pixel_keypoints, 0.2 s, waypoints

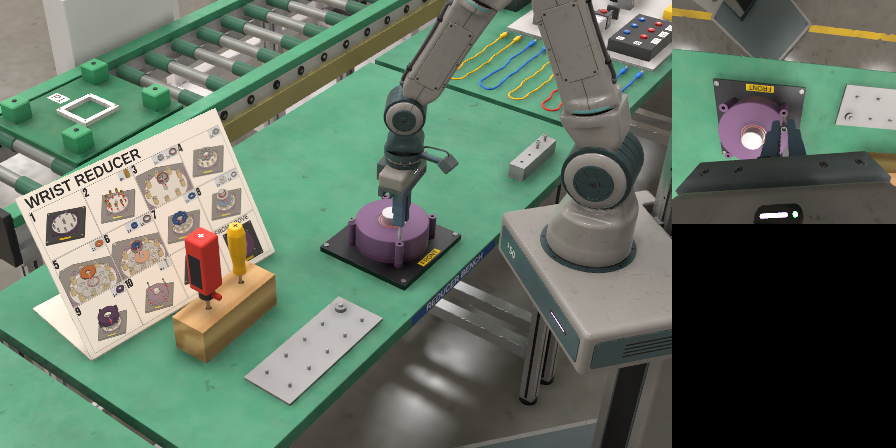R 119 -13 1751, 0 81 59, -45 53 -72, 10. Base. Camera 1152, 0 -81 -59

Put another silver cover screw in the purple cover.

R566412503566490501561498505 B500500500
